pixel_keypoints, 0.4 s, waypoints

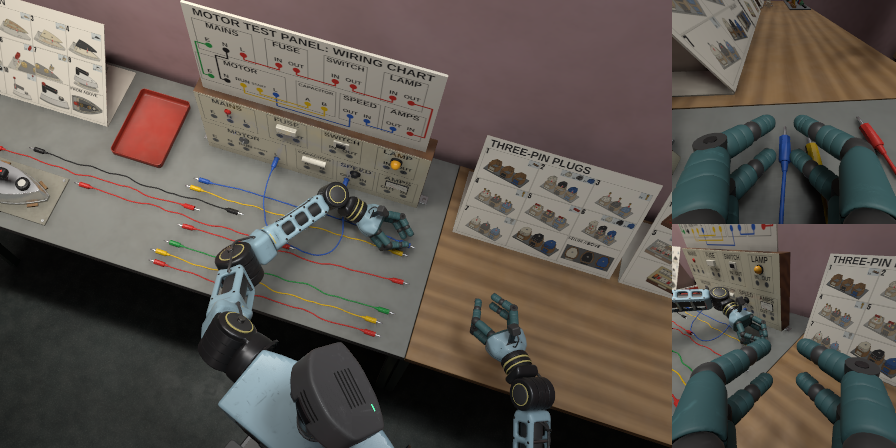R 336 183 1529, -29 -73 62, 96 -26 14, 22, tips 18 -19 131, 19 19 131, -19 20 131, -19 -19 131. L 174 39 1781, 83 49 27, -39 85 -37, 16, tips 19 16 131, 19 -16 131, -19 -15 131, -19 13 130. Base. Camera 1682, 2 -39 -92

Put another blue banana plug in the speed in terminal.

R672689500639625500658616501m500500500r500500500 L528488502563529503567515501t500496500i500504500m500504500r500499501 B500500500
